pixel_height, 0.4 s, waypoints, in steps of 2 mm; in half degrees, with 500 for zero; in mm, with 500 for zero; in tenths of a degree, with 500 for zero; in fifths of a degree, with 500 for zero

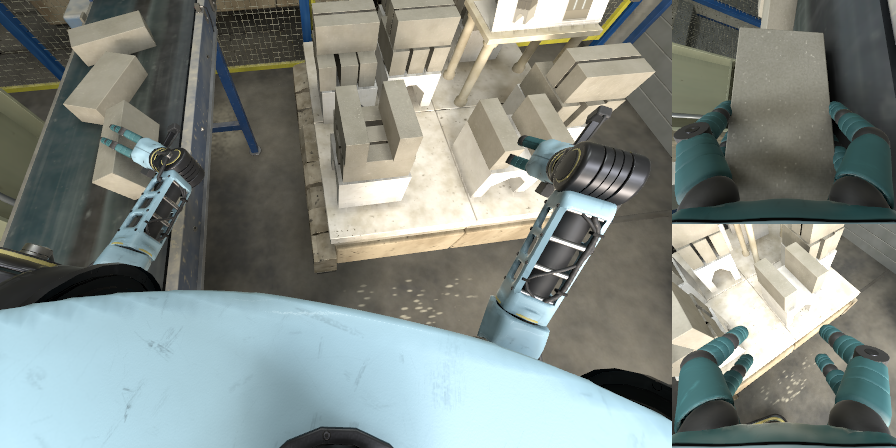R 402 444 334, 35 70 62, 88 0 -48, 73, tips 18 -45 131, 19 45 131, -19 45 131, -19 -45 131. L -505 566 461, -80 32 51, 40 91 7, 94, tips 18 53 131, 19 -57 131, -19 -60 130, -19 51 132. Base. Head 12 66. Camera 958, 0 91 41, 100 0 0

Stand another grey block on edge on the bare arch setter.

R540159257500500500501t500500500i500501500m500501500r500500500 L139147196501501497486t500493501i500512502m500512503r500490502 B500500500
